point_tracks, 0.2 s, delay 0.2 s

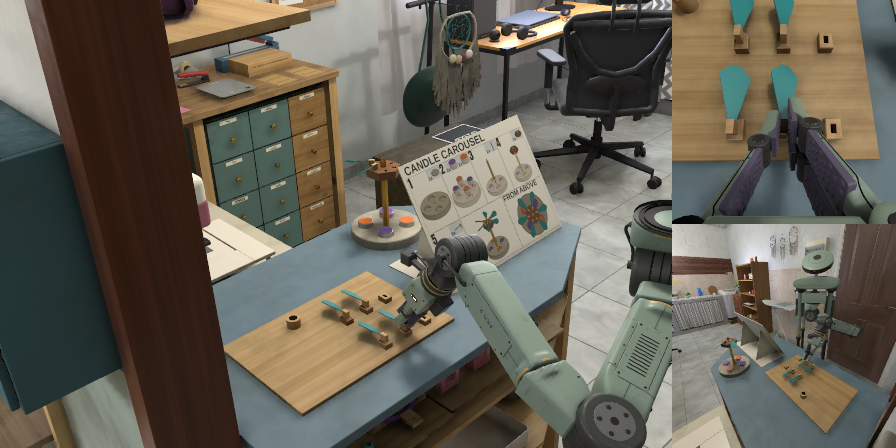R 136 184 1424, -32 53 79, 77 -34 54, 7. Base. Camera 883, -7 -88 -46
0: (429.2, 288.0, 1.330)
1: (398.9, 318.7, 1.417)
2: (408.6, 313.1, 1.432)
base: (0.000, 0.000, 0.000)

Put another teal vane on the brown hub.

0: (425.6, 262.1, 1.314)
1: (396.8, 293.7, 1.404)
2: (404.2, 289.7, 1.414)
